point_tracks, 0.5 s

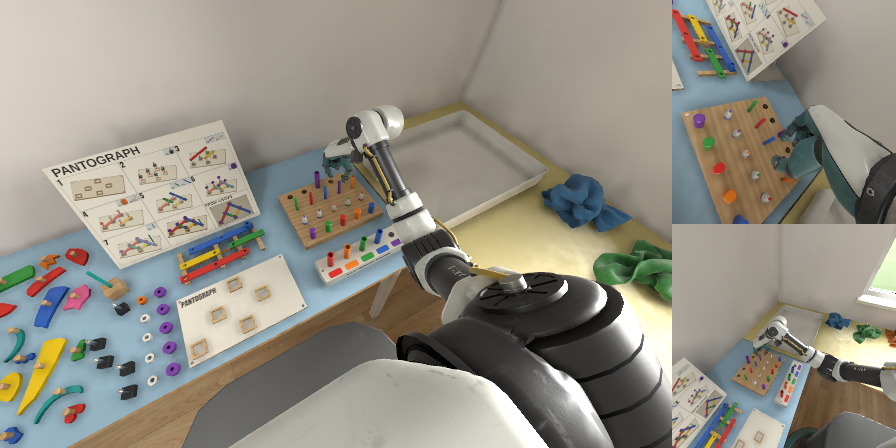R 3 -139 765, -2 58 81, -90 -37 25, 14, tips 15 26 124, 15 67 125, 6 44 74, -9 41 66, -22 39 59. Base. Head -29 54. Camera 702, 1 -57 -82
0: (337.0, 140.9, 0.668)
1: (341.4, 177.2, 0.761)
2: (330.9, 173.4, 0.770)
3: (0.015, 0.026, 0.124)
4: (0.015, 0.067, 0.125)
5: (0.006, 0.044, 0.074)
6: (-0.009, 0.041, 0.066)
7: (-0.022, 0.039, 0.059)
base: (0.000, 0.000, 0.000)
head: (-0.503, 0.934)

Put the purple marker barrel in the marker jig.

0: (316.6, 133.0, 0.729)
1: (322.0, 168.4, 0.820)
2: (314.8, 162.8, 0.834)
5: (0.006, 0.044, 0.073)
6: (-0.010, 0.040, 0.065)
7: (-0.021, 0.039, 0.060)
head: (-0.503, 0.932)
